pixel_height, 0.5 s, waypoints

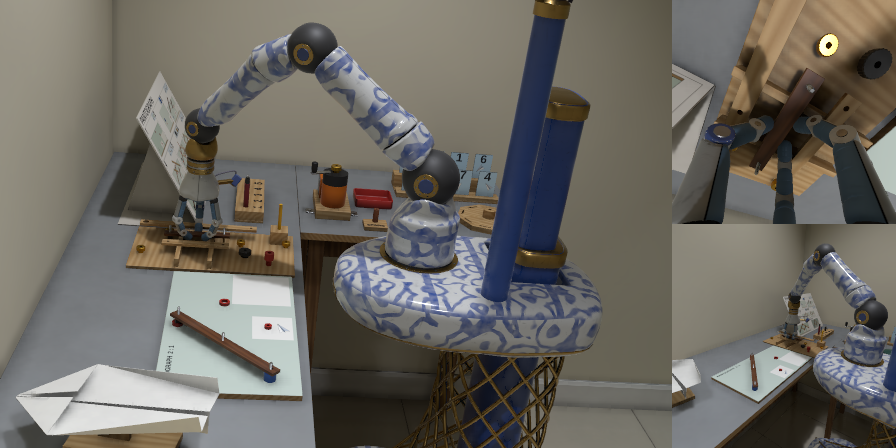R -228 823 1749, 0 100 0, 7 0 -100, 27, tips 0 -22 147, 17 11 146, -18 12 146. Base. Camera 862, 4 40 91, 99 -10 0

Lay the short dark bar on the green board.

R197214082500500500495t500503499i499498499m502498499 B500500500
